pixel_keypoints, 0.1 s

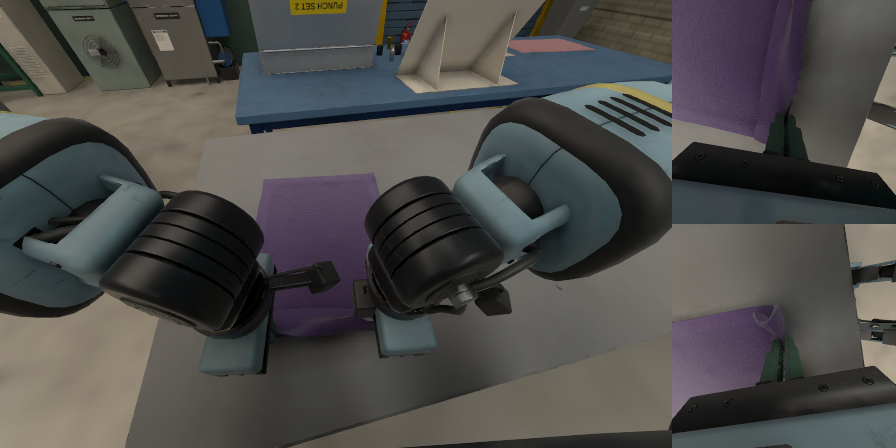R 64 136 339, 0 59 81, 6 81 -59, 5. L -94 147 328, -1 59 81, 4 81 -59, 4. Base. Head -3 48. Camera 379, 0 -67 -74

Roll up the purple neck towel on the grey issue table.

R561578513542625496545648501 L404598517429664503431642497 B500500500
